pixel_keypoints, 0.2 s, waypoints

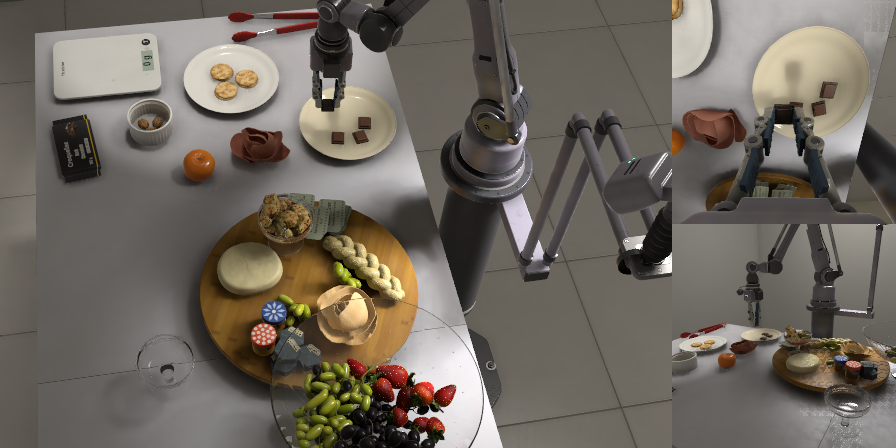R -16 -249 1908, -5 58 81, 100 -1 7, 23. Camera 2256, 5 -58 -81

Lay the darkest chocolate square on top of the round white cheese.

R495223483482291484501291484
